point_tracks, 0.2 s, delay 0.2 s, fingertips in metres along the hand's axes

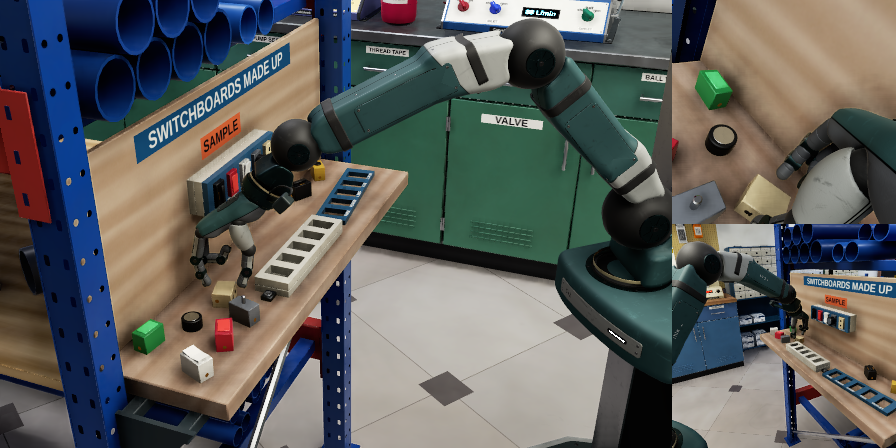R -172 83 1246, 0 95 32, -100 -3 8, 24, tips 15 19 124, 15 73 125, 7 43 74. Base. Camera 1551, -1 -89 -47
0: (218.9, 202.2, 1.208)
1: (236.6, 278.1, 1.244)
2: (208.1, 277.1, 1.248)
3 thumb: (0.015, 0.019, 0.124)
4 index: (0.015, 0.073, 0.125)
5 middle: (0.007, 0.043, 0.074)
base: (0.000, 0.000, 0.000)

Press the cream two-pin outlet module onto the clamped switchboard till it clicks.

0: (218.9, 209.5, 1.213)
1: (234.3, 284.8, 1.250)
2: (210.4, 283.9, 1.253)
3 thumb: (0.015, 0.025, 0.124)
4 index: (0.015, 0.069, 0.125)
